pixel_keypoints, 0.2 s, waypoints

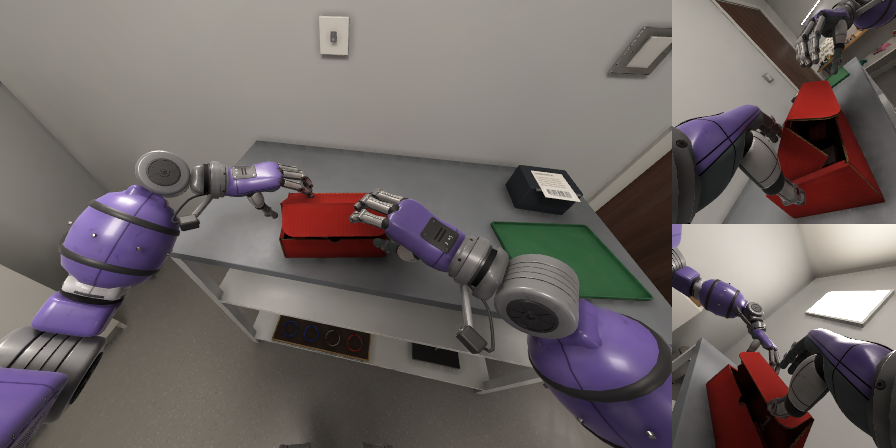R 56 10 379, -48 -3 87, -62 -69 -37, 50, tips 15 14 124, 21 79 126, 3 79 126, -12 80 122. L -100 -46 495, 41 36 84, -85 49 20, 82, tips 15 2 125, 21 -95 126, 4 -95 125, -12 -96 122. Base. Head 0 48. Camera 442, 0 -67 -74

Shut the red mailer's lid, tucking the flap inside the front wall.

R573519539527540517505492520t500500500i500500500m500500500r500500500 L415424503437485501471452504t500500500i500505501m500500500r500500500
